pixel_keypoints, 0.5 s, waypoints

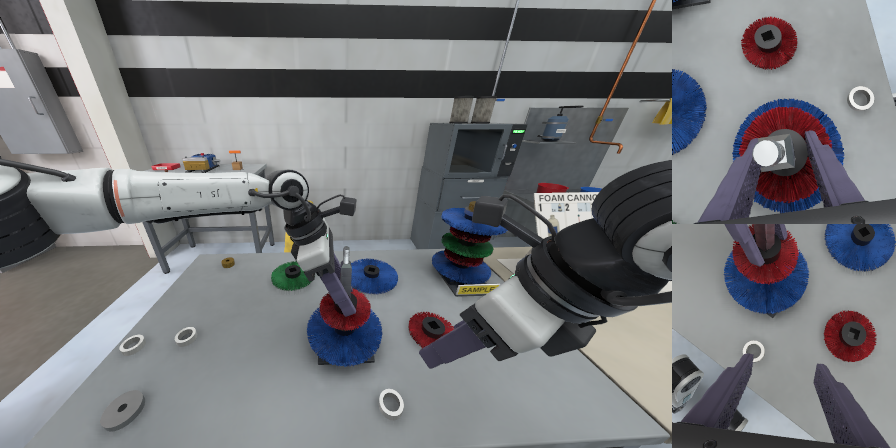R 164 172 325, -21 68 71, 86 -22 47, 70. L 23 155 469, 40 82 41, 4 43 -90, 49. Base. Camera 468, 0 -90 -43

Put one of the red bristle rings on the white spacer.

R674625499 L485561525512651495507598547 B500500500
